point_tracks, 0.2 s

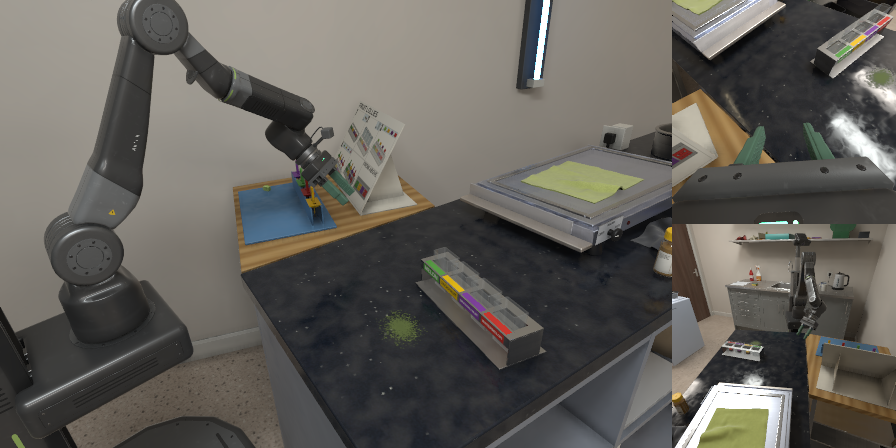R 26 -75 1079, 70 70 14, -28 45 -85, 54. Base. Camera 1366, -8 -89 -45
0: (312.2, 160.4, 1.062)
1: (348.7, 188.5, 1.110)
2: (341.3, 199.7, 1.047)
base: (0.000, 0.000, 0.000)

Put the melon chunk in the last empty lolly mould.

0: (299.8, 156.7, 1.094)
1: (334.8, 182.7, 1.153)
2: (330.8, 193.1, 1.088)
